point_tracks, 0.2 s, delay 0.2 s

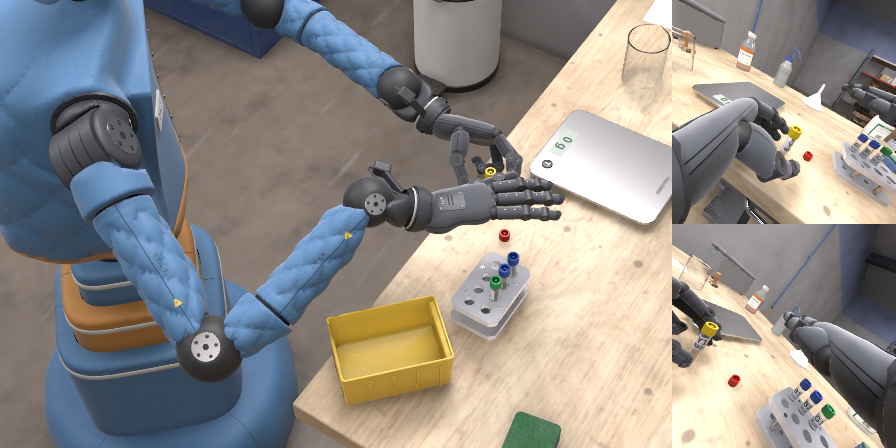R 241 7 1663, 57 48 66, 82 -40 -41, 28, tips 58 103 74, 33 142 96, 6 153 101, -22 144 97. L 243 -62 1775, 20 96 -21, -98 21 5, 44, tips 17 -16 124, 26 -77 124, 6 -77 125, -13 -40 67. Camera 1409, -7 -62 -78
0: (456.5, 187.0, 1.583)
1: (483.0, 234.1, 1.673)
2: (511.4, 221.1, 1.653)
3: (0.058, 0.103, 0.074)
4: (0.033, 0.142, 0.096)
5: (0.006, 0.153, 0.101)
6: (-0.022, 0.144, 0.097)
10: (471.2, 112.8, 1.801)
11: (468.5, 187.9, 1.777)
12: (508.2, 179.2, 1.774)
13: (0.017, -0.016, 0.124)
14: (0.026, -0.077, 0.124)
15: (0.006, -0.077, 0.125)
16: (-0.013, -0.040, 0.067)

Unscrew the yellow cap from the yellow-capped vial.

0: (451.7, 174.0, 1.604)
1: (478.2, 221.1, 1.693)
2: (506.0, 208.2, 1.674)
4: (0.034, 0.142, 0.096)
5: (0.006, 0.152, 0.102)
10: (469.8, 118.9, 1.830)
11: (469.0, 186.0, 1.776)
12: (508.2, 178.0, 1.778)
13: (0.017, -0.017, 0.124)
